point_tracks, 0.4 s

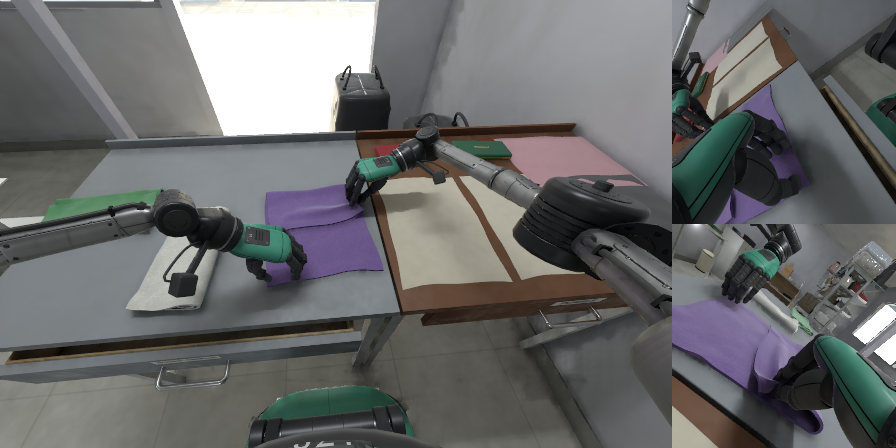R 48 -60 616, -44 66 61, -85 -11 -51, 0, tips 15 38 126, 21 53 126, 4 50 127, -13 47 122, -28 49 109. L -112 103 480, 2 63 78, -99 14 -9, 36, tips 15 -21 124, 21 -73 126, 4 -73 125, -13 -73 122, -28 -75 109. Base. Head -5 42. Camera 1265, 1 -63 -77
0: (379.6, 162.2, 0.543)
1: (356.8, 200.5, 0.621)
2: (350.5, 199.3, 0.610)
3: (0.015, 0.038, 0.126)
4: (0.021, 0.053, 0.126)
5: (0.004, 0.050, 0.127)
6: (-0.013, 0.047, 0.122)
7: (-0.028, 0.049, 0.109)
10: (264.8, 239.8, 0.387)
11: (265.5, 276.1, 0.478)
12: (293.5, 271.8, 0.483)
13: (0.015, -0.021, 0.124)
14: (0.021, -0.073, 0.126)
15: (0.004, -0.073, 0.125)
16: (-0.013, -0.073, 0.122)
17: (-0.028, -0.075, 0.109)
base: (0.000, 0.000, 0.000)
head: (-0.087, 0.734)

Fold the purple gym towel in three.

0: (382.1, 162.8, 0.539)
1: (358.9, 201.4, 0.617)
2: (352.6, 200.1, 0.607)
3: (0.017, 0.062, 0.117)
4: (0.020, 0.039, 0.121)
5: (0.005, 0.043, 0.123)
6: (-0.013, 0.046, 0.122)
10: (265.0, 239.7, 0.387)
11: (265.6, 276.0, 0.478)
12: (293.7, 271.6, 0.483)
14: (0.021, -0.072, 0.126)
16: (-0.012, -0.073, 0.122)
17: (-0.028, -0.074, 0.109)
head: (-0.088, 0.736)
